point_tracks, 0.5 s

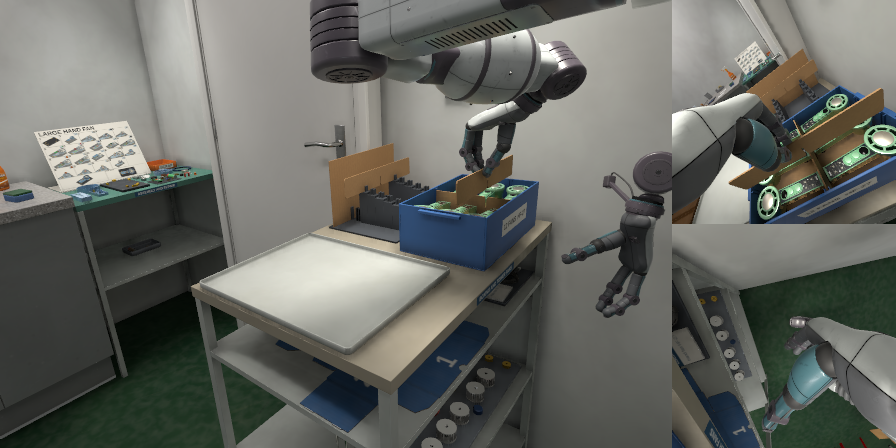R 533 124 901, -77 63 10, 64 75 17, 119, tips 21 -14 152, 30 130 154, 6 130 155. L 342 -129 989, -3 92 39, 74 29 -61, 0, tips 22 -50 152, 32 -67 154, 10 -67 154. Base. Camera 1237, -7 -94 -33
0: (635.5, 246.2, 0.888)
1: (569.7, 257.3, 0.889)
2: (604.9, 305.3, 0.913)
3: (0.021, -0.014, 0.152)
4: (0.030, 0.130, 0.154)
5: (0.006, 0.130, 0.155)
10: (491.7, 114.7, 0.942)
11: (486.7, 168.4, 0.983)
12: (478.5, 166.6, 0.995)
13: (0.022, -0.050, 0.152)
14: (0.032, -0.067, 0.154)
15: (0.010, -0.067, 0.154)
base: (0.000, 0.000, 0.000)

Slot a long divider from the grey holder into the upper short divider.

0: (635.5, 246.1, 0.888)
1: (569.7, 257.2, 0.889)
2: (604.9, 305.2, 0.913)
10: (491.3, 118.5, 0.941)
11: (486.7, 171.6, 0.985)
12: (478.5, 169.8, 0.997)
13: (0.025, -0.082, 0.139)
14: (0.030, -0.052, 0.147)
15: (0.007, -0.052, 0.146)
